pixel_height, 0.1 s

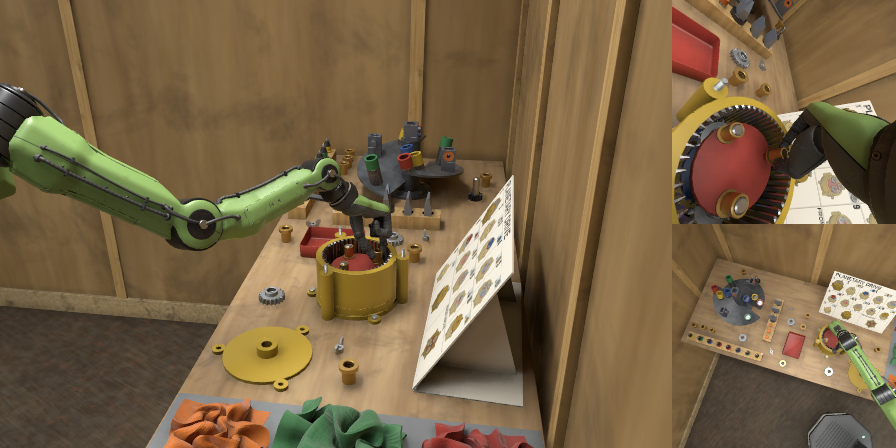R 74 663 1231, 24 93 -29, 77 0 63, 6, tips 15 32 124, 16 61 126, 7 45 63, -10 43 56. Base. Camera 782, -1 44 90, 100 2 0

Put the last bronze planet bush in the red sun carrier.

R376252114500500500494t501509497i501491497m500500500r500500500 B500500500
